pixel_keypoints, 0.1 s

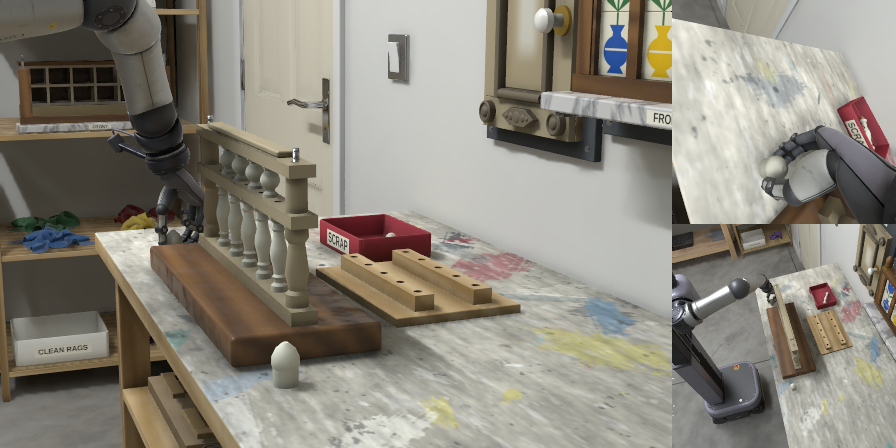R -244 25 1577, -24 97 0, 73 18 66, 23, tips 13 20 104, 20 56 105, 5 56 105, -9 34 55. Base. Camera 364, 0 -98 -20

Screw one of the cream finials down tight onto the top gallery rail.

R357409500331521503346526497t501509498i499496499m500497499r500500498 B500500500
